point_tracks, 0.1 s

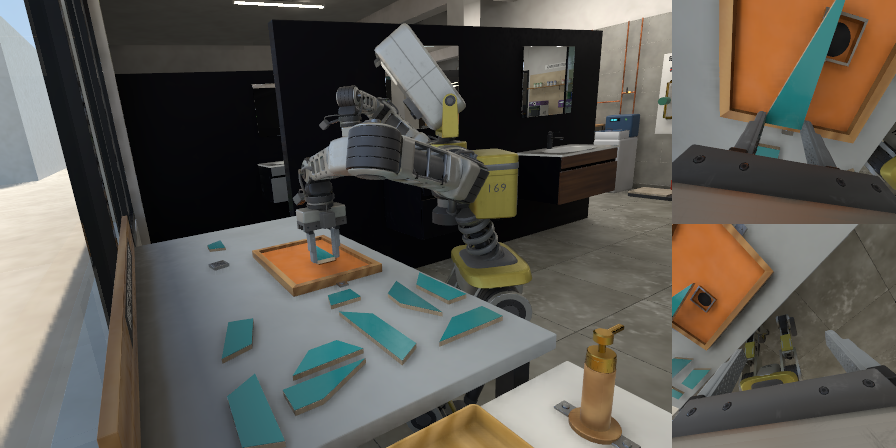R 55 -186 1247, 8 96 25, 8 -26 96, 110. L -27 76 967, 8 97 25, 89 -18 42, 49. Base. Camera 386, -8 -96 -25
0: (349.4, 125.8, 1.217)
1: (351.4, 167.1, 1.185)
2: (352.9, 162.3, 1.310)
10: (319.5, 206.2, 0.937)
11: (336.4, 250.8, 0.982)
12: (311.2, 256.9, 0.952)
base: (0.000, 0.000, 0.000)

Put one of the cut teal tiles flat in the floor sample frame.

0: (349.7, 125.8, 1.216)
1: (351.7, 167.1, 1.184)
2: (353.2, 162.3, 1.309)
10: (324.7, 200.4, 1.000)
11: (338.7, 242.8, 1.043)
12: (318.4, 247.6, 1.018)
